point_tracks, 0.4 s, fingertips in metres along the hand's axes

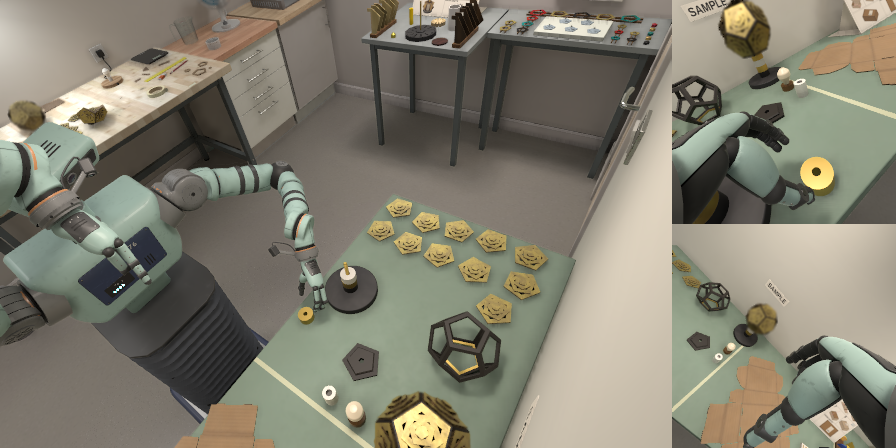R -333 68 598, 16 67 73, 79 35 -50, 61, tips 13 -11 103, 13 89 104, 5 37 62. L -73 206 1008, -17 84 51, -65 -49 59, 55, tips 12 -5 105, 18 -73 105, 4 -73 105. Base. Camera 927, -16 -67 -73
0: (79.0, 214.6, 0.510)
1: (115.8, 255.6, 0.618)
2: (141.7, 276.2, 0.577)
3 thumb: (0.013, -0.011, 0.103)
4 index: (0.013, 0.089, 0.104)
5 middle: (0.005, 0.037, 0.062)
10: (314.4, 264.2, 0.947)
11: (300.0, 290.7, 1.030)
12: (316.8, 307.5, 0.986)
13 thumb: (0.012, -0.005, 0.105)
14 index: (0.018, -0.073, 0.105)
15 middle: (0.004, -0.073, 0.105)
base: (0.000, 0.000, 0.000)

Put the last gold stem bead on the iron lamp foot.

0: (79.2, 214.7, 0.510)
1: (116.0, 255.6, 0.618)
2: (141.9, 276.3, 0.577)
3 thumb: (0.013, -0.010, 0.103)
4 index: (0.014, 0.089, 0.104)
10: (312.1, 274.1, 0.960)
11: (298.0, 299.3, 1.044)
12: (314.6, 316.5, 0.999)
15 middle: (0.004, -0.074, 0.105)
